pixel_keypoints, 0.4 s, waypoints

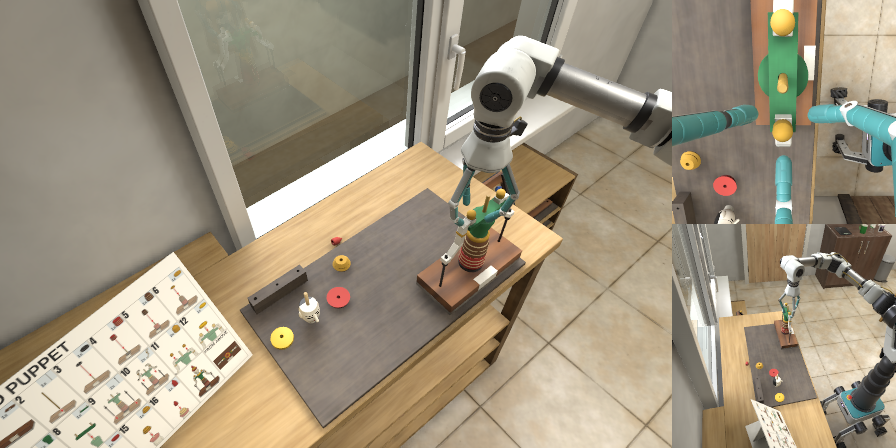R 270 -21 898, 7 64 76, 13 75 -65, 50, tips 0 -33 200, 27 15 199, -27 15 199. Base. Camera 950, -7 -64 -76

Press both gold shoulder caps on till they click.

R645416500626454514643514485t500481500i517510500m483510500 B500500500
